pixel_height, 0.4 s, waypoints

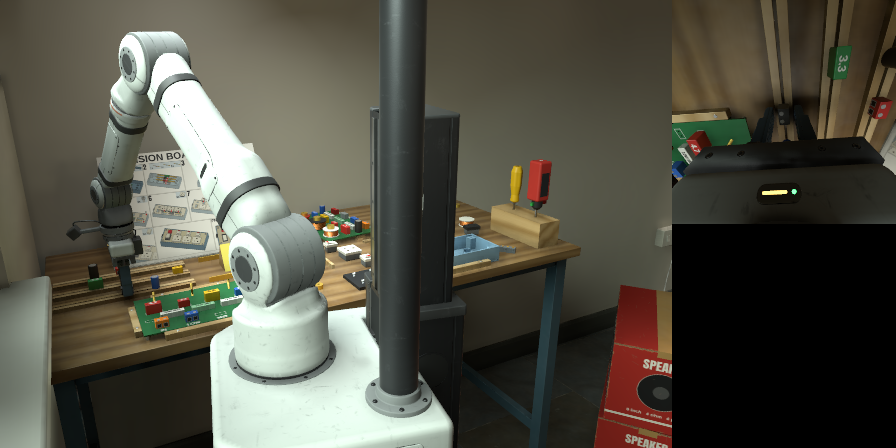R -484 519 1159, 1 100 -1, -44 1 90, 29. Base. Camera 544, -1 31 95, 100 2 0

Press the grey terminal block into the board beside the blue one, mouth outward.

R126287024500500500471
